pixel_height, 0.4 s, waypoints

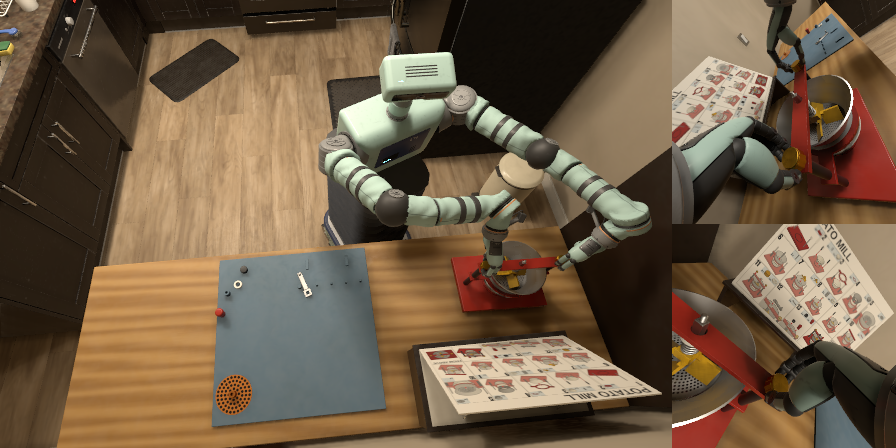R 427 997 336, 0 100 0, -4 0 -100, 20, tips 14 23 104, 18 56 105, 3 55 105. L 655 996 348, -1 100 0, 79 0 62, 21, tips 11 -22 104, 18 -57 106, 4 -54 105. Base. Camera 1207, -1 90 43, 100 1 0

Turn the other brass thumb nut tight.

R484264210501484500503t500499500i501502499m500502500 L562259211500484499504t500501500i500498500m500497500 B500500500
